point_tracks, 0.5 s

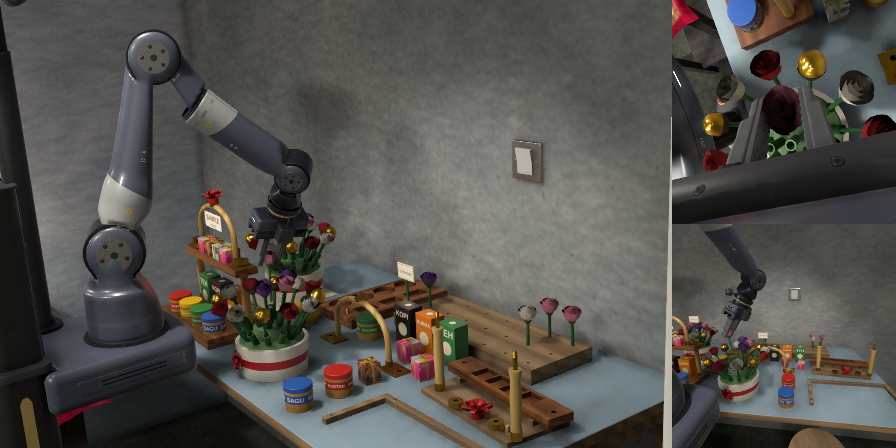R -140 71 1819, -26 78 57, 88 -5 46, 27. Base. Camera 1557, -7 -97 -25
0: (280.6, 212.1, 1.750)
1: (257.0, 258.0, 1.808)
2: (278.0, 256.5, 1.830)
base: (0.000, 0.000, 0.000)

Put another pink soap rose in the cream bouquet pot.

0: (280.7, 218.6, 1.751)
1: (258.3, 264.2, 1.810)
2: (276.9, 262.8, 1.829)
